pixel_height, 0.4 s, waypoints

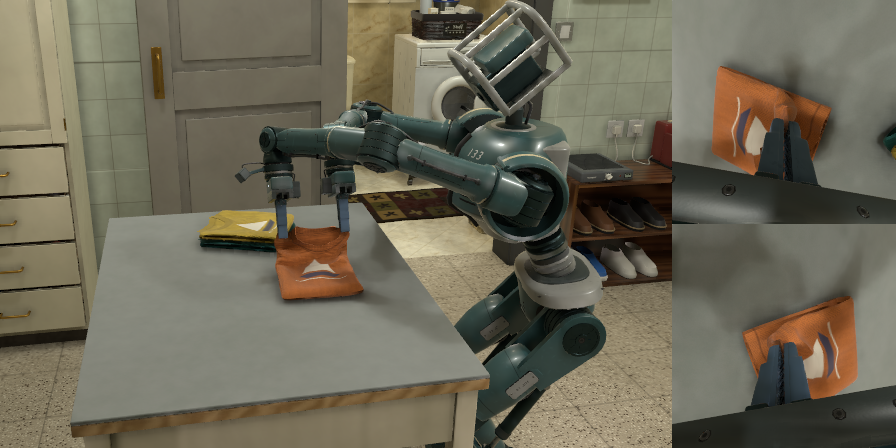R 25 613 1572, 9 91 -40, 17 -41 -90, 3. L -112 616 1539, 8 91 -40, -17 41 90, 4. Base. Camera 709, 0 36 93, 100 -1 0

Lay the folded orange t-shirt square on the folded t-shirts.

R342233075491500499497 L281239073491500498496 B500500500
